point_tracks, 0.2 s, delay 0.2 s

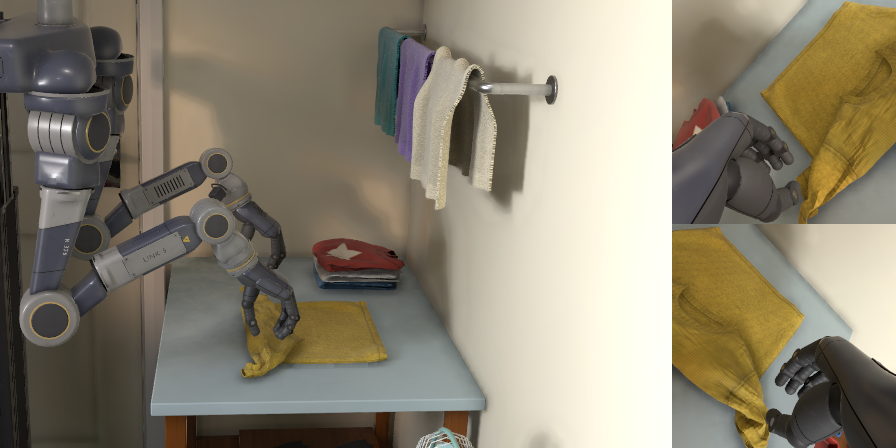R -125 187 1649, -9 96 28, 95 0 32, 25, tips 15 28 124, 21 68 125, 4 67 125, -13 68 121, -28 70 109. L -165 89 1962, -12 95 29, -99 -14 5, 20, tips 16 -31 123, 21 -65 125, 4 -67 125, -13 -68 121, -28 -70 109. Base. Camera 740, 5 -96 -29
0: (270.5, 264.4, 1.615)
1: (253.3, 328.0, 1.641)
2: (277.7, 327.0, 1.656)
3: (0.015, 0.028, 0.124)
4: (0.021, 0.068, 0.125)
5: (0.004, 0.067, 0.125)
6: (-0.013, 0.068, 0.121)
7: (-0.028, 0.070, 0.109)
10: (263.0, 211.2, 1.927)
11: (248.5, 263.6, 1.963)
12: (266.9, 266.2, 1.961)
13: (0.016, -0.031, 0.123)
14: (0.021, -0.065, 0.125)
15: (0.004, -0.067, 0.125)
16: (-0.013, -0.068, 0.121)
17: (-0.028, -0.070, 0.109)
base: (0.000, 0.000, 0.000)

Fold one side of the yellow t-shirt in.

0: (288.0, 267.0, 1.645)
1: (263.5, 327.5, 1.667)
2: (286.9, 329.7, 1.681)
3: (0.015, 0.026, 0.124)
4: (0.021, 0.067, 0.126)
5: (0.004, 0.068, 0.126)
6: (-0.013, 0.067, 0.121)
10: (278.1, 222.1, 1.908)
11: (254.0, 272.0, 1.940)
12: (275.2, 277.5, 1.942)
13: (0.015, -0.026, 0.124)
14: (0.021, -0.068, 0.125)
17: (-0.027, -0.070, 0.109)
